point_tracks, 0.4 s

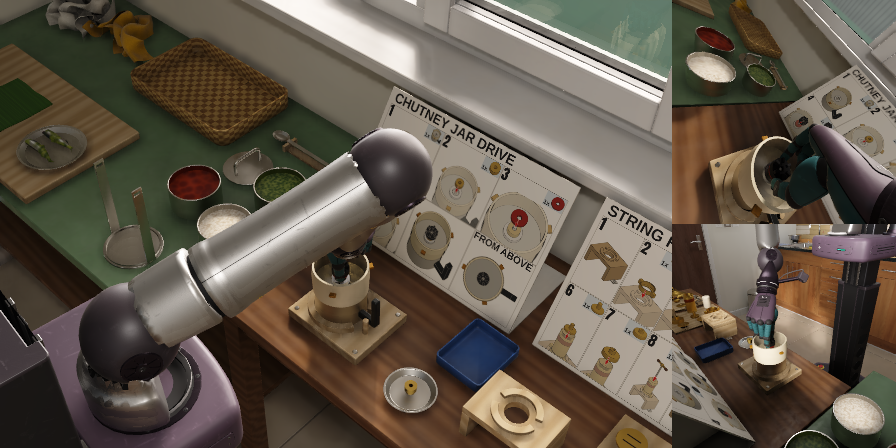R 9 76 1602, 1 71 70, 10 -70 71, 14, tips 14 26 124, 15 67 125, 7 45 62, -10 42 56, -22 42 51. Base. Camera 1313, 0 -71 -71
0: (339.9, 217.7, 1.518)
1: (339.1, 273.3, 1.590)
2: (340.9, 259.0, 1.615)
3: (0.014, 0.026, 0.124)
4: (0.015, 0.067, 0.125)
5: (0.007, 0.045, 0.062)
6: (-0.010, 0.042, 0.056)
7: (-0.022, 0.042, 0.051)
base: (0.000, 0.000, 0.000)

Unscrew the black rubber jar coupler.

0: (341.2, 218.7, 1.517)
1: (345.8, 269.4, 1.598)
2: (336.3, 264.8, 1.606)
3: (0.016, 0.046, 0.118)
4: (0.018, 0.048, 0.119)
5: (0.007, 0.044, 0.063)
6: (-0.010, 0.042, 0.057)
